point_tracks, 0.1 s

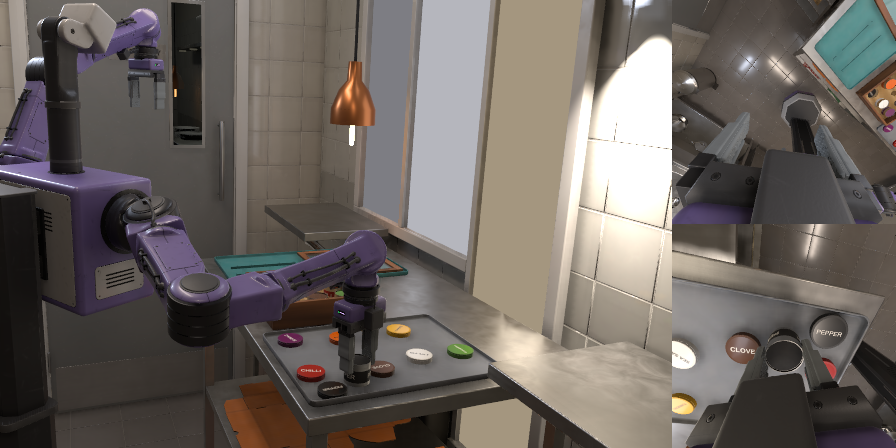R 41 259 1188, -4 97 22, -72 13 -68, 49. L -531 -338 1769, -4 97 22, 82 16 -55, 94. Base. Camera 561, 4 -97 -22
0: (359.6, 299.8, 1.161)
1: (369.0, 355.2, 1.211)
2: (343.6, 365.2, 1.164)
10: (144.9, 58.9, 1.742)
11: (159.4, 104.1, 1.738)
12: (133.0, 101.8, 1.801)
base: (0.000, 0.000, 0.000)

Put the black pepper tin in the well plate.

0: (359.4, 294.9, 1.161)
1: (367.3, 351.1, 1.208)
2: (345.1, 359.6, 1.167)
